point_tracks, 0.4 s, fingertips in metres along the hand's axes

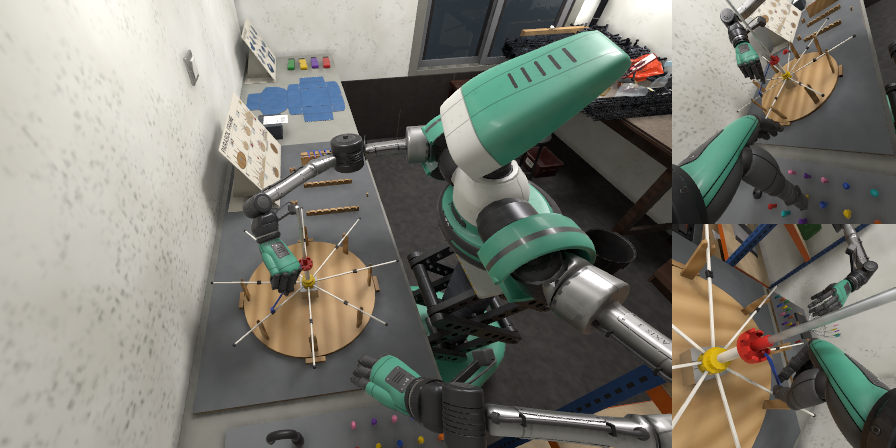R -128 167 790, -14 88 45, 74 40 -54, 0, tips 15 34 125, 17 51 126, 6 44 69, -10 41 62, -21 40 55. L 104 312 595, 2 69 72, 68 52 -52, 96, tips 15 12 123, 21 -106 124, 4 -106 125, -12 -107 122, -28 -104 102. Base. Camera 826, -2 -69 -73
0: (287.5, 249.0, 0.736)
1: (281.3, 287.4, 0.795)
2: (286.5, 291.5, 0.784)
3 thumb: (0.015, 0.034, 0.125)
4 index: (0.017, 0.051, 0.126)
5 middle: (0.006, 0.044, 0.069)
6 ring: (-0.010, 0.041, 0.062)
7 little: (-0.021, 0.040, 0.055)
10: (397.6, 365.2, 0.509)
11: (414.7, 413.8, 0.565)
12: (367.4, 365.1, 0.626)
13 thumb: (0.015, 0.012, 0.123)
14 index: (0.021, -0.106, 0.124)
15 middle: (0.004, -0.106, 0.125)
16 ring: (-0.012, -0.107, 0.122)
17 little: (-0.028, -0.104, 0.102)
base: (0.000, 0.000, 0.000)

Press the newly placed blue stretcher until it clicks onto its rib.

0: (287.5, 249.0, 0.736)
1: (280.3, 286.7, 0.797)
2: (287.5, 292.3, 0.782)
3 thumb: (0.015, 0.030, 0.124)
4 index: (0.014, 0.064, 0.127)
5 middle: (0.006, 0.044, 0.073)
6 ring: (-0.010, 0.040, 0.065)
7 little: (-0.021, 0.039, 0.058)
10: (397.7, 365.1, 0.509)
11: (414.8, 413.8, 0.565)
12: (367.5, 365.0, 0.626)
